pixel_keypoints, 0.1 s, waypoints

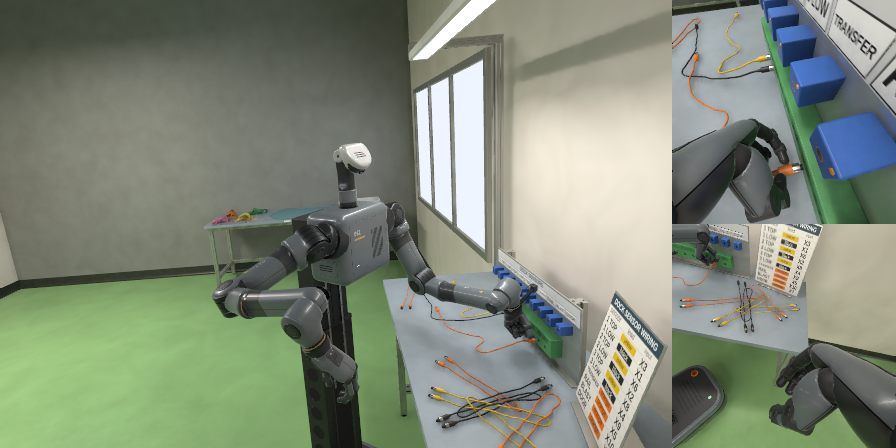R 3 394 1027, -11 82 56, 93 28 -23, 24, tips 17 26 124, 25 67 125, 6 67 125, -14 67 121. L 686 405 1477, 52 83 -20, 5 -27 -96, 2, tips 12 -34 107, 25 -61 112, 6 -45 63, -14 -43 56. Base. Camera 849, -9 -97 -22

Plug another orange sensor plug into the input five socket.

R506691500494734498508742500t500500500i500500500m500499499r500500500 L669624494692668494686669501t503505500i501496498m500501506r500501505 B500500500
